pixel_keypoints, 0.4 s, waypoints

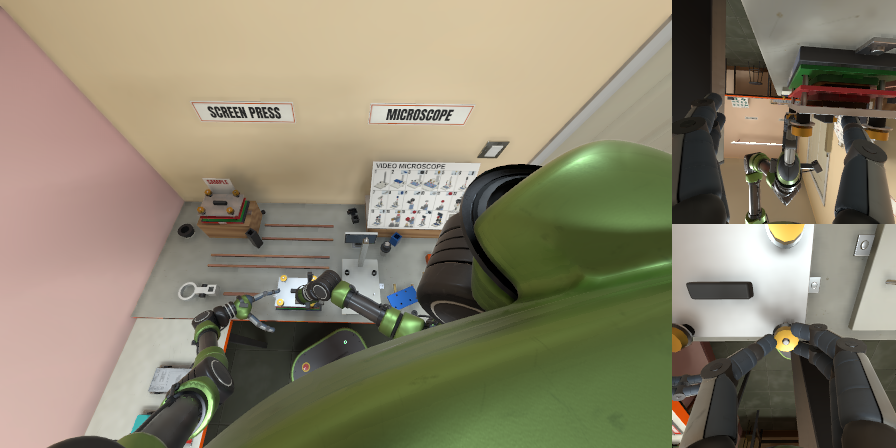R -98 312 892, 1 52 85, 100 -6 3, 15, tips 0 -16 144, 12 16 145, -12 16 146. L -251 345 902, 92 22 33, 3 -86 50, 126, tips 0 75 146, 12 -74 147, -12 -74 147. Base. Camera 1021, 0 -52 -85

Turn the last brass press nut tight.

R471604500472616500477615500t500528485i500479491m500476489 L406622500440602500434654504t500500499i500500500m500500500 B500500501
